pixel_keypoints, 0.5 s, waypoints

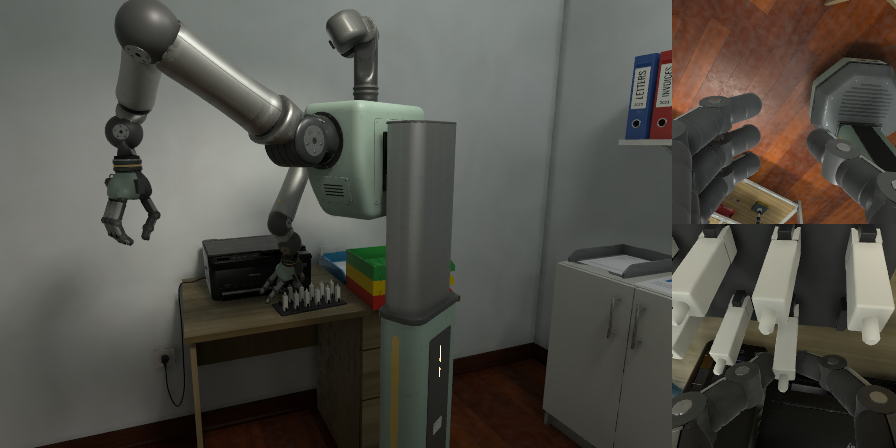R -164 230 1520, -6 73 68, -88 28 -38, 7, tips 0 -12 143, 23 94 136, 0 12 146, -23 96 134. L -466 26 986, 1 98 19, 63 -15 76, 31, tips 0 25 145, 23 -23 146, 0 -24 147, -23 -23 146. Base. Camera 582, -1 -98 -19

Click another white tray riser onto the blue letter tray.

R457519502459553500455555503t500530481i500489506m500453463r500489508 L294438499309512497291518502t500500500i500500500m500500500r500500500 B500500500
